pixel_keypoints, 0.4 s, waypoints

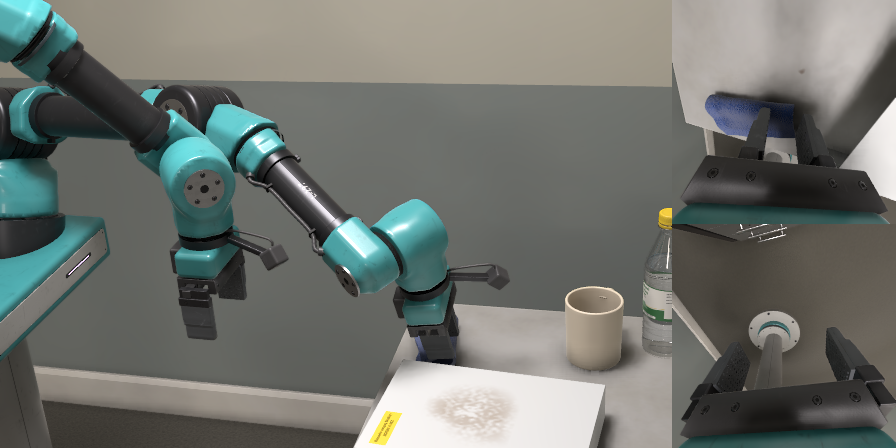R -156 112 1471, 8 90 43, -29 43 -85, 94. L 152 165 1602, 28 79 55, -23 61 -76, 35. Camera 1643, -8 -90 -43

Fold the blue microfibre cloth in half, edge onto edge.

L580550512586668510608635503
